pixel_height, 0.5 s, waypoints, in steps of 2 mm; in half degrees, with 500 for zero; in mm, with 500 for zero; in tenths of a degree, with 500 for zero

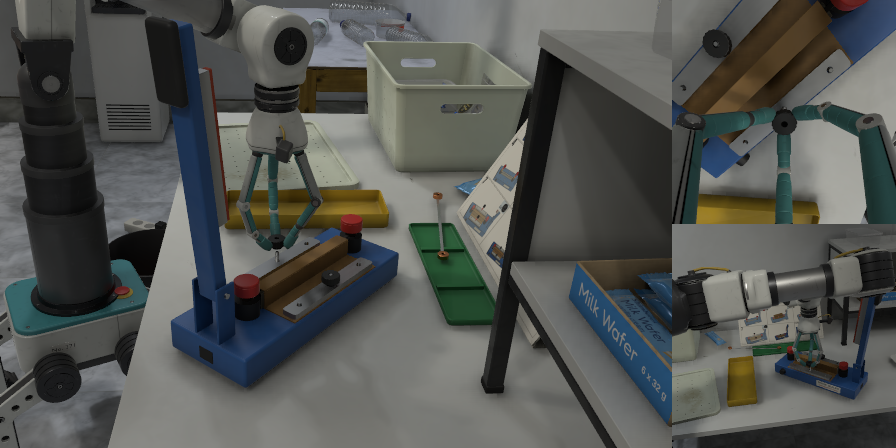R -67 486 897, 0 100 0, -95 0 33, 20, tips 0 -16 199, 15 7 199, -14 8 199. Base. Camera 1282, 2 45 89, 100 -4 0

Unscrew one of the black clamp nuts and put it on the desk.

R269217399500548500485t500507498i488493496m511493496 B500500500
